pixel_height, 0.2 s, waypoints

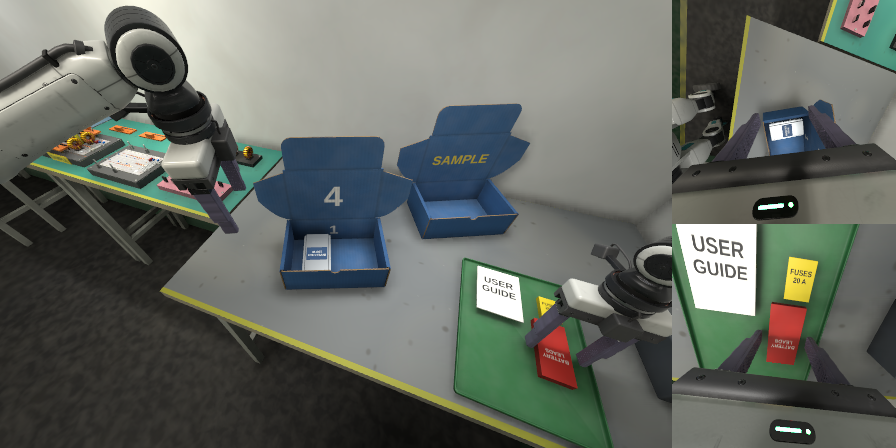R 443 533 156, -6 99 -13, 92 0 -38, 81. L -193 320 347, 0 98 18, -6 -18 98, 90. Base. Head 0 47. Camera 562, 0 73 68, 100 0 0

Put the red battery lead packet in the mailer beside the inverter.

R554349022500500500500 L233204242 B500500500
